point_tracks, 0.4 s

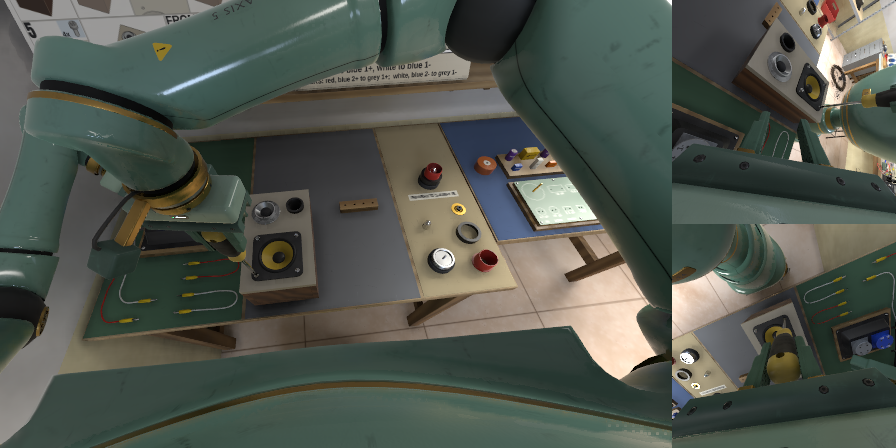R -159 26 358, 0 51 86, -100 -4 2, 31. L -299 -44 504, 72 50 48, 27 43 -86, 40. Base. Head -5 59. Camera 598, 0 -51 -86
0: (179.7, 188.9, 0.255)
1: (242.2, 241.7, 0.358)
2: (206.9, 240.4, 0.359)
10: (120.1, 164.7, 0.447)
11: (183.6, 206.6, 0.479)
12: (190.8, 196.0, 0.530)
base: (0.000, 0.000, 0.000)
head: (-0.085, 1.036)

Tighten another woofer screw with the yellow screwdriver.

0: (178.5, 188.3, 0.257)
1: (225.7, 245.8, 0.356)
2: (220.9, 234.9, 0.365)
10: (120.3, 164.8, 0.447)
11: (183.7, 206.7, 0.479)
12: (190.8, 196.0, 0.530)
